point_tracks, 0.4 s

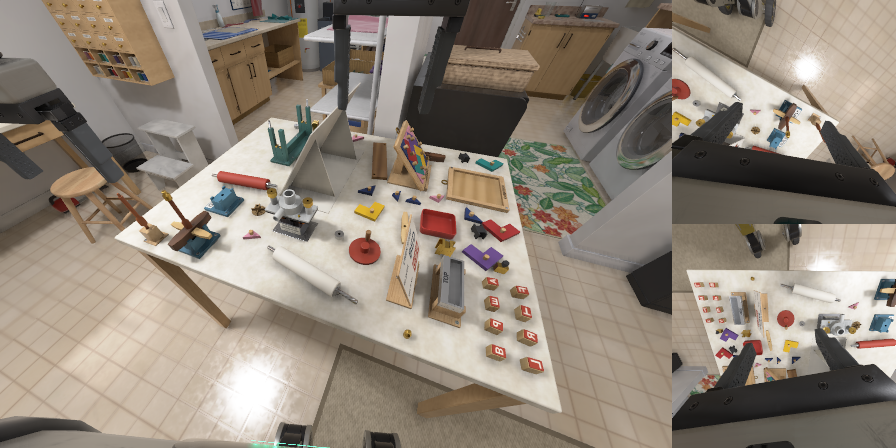R 55 -145 265, 0 67 74, -99 -9 8, 83. L -360 -73 308, 0 67 74, -100 -5 5, 110. Base. Head 4 48. Camera 541, 0 -67 -74
0: (407.1, -71.3, 0.176)
1: (428.8, 99.5, 0.261)
2: (338.5, 95.3, 0.269)
10: (-42.1, 62.5, 0.219)
11: (21.7, 166.8, 0.311)
12: (113.1, 170.8, 0.305)
base: (0.000, 0.000, 0.000)
head: (0.071, 0.837)

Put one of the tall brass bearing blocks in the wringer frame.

0: (443.2, 47.5, 0.251)
1: (437.7, 154.6, 0.328)
2: (393.5, 141.7, 0.352)
10: (-41.3, 62.3, 0.219)
11: (22.2, 166.6, 0.312)
12: (113.5, 170.6, 0.305)
